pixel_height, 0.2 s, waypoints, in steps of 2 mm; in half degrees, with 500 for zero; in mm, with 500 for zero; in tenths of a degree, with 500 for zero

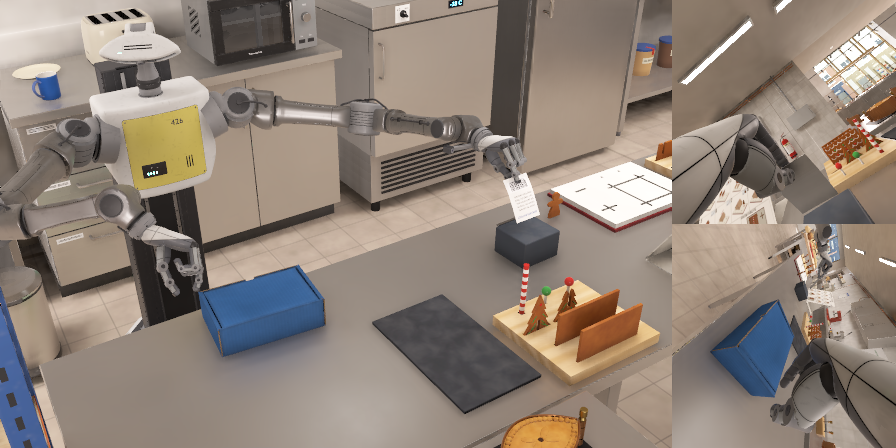R -366 911 1321, 18 82 -54, 95 1 32, 14, tips 15 29 134, 16 72 136, 7 47 80, -11 44 71. L 421 862 1680, 38 67 -64, -35 74 57, 0, tips 17 -44 133, 18 -55 135, 7 -49 68, -11 -47 60. Base. Camera 1897, -2 50 86, 100 4 0

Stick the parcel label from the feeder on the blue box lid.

R185286493500500500501t500500500i500499500m500500500r500500499 L515178518500500500501t500491497i502510496m500501501r500501500 B500500500
